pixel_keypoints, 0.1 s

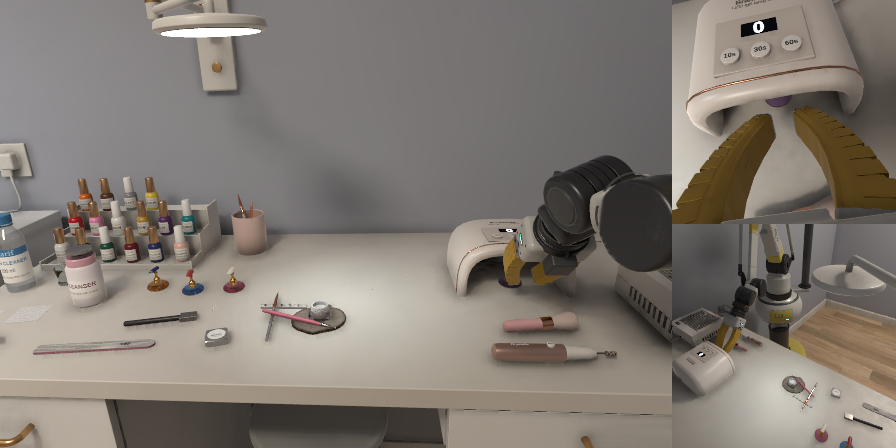R 309 85 740, 9 46 89, 100 -1 -10, 21. Camera 379, -5 -95 -32

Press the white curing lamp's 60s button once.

R729484461692547458716547458
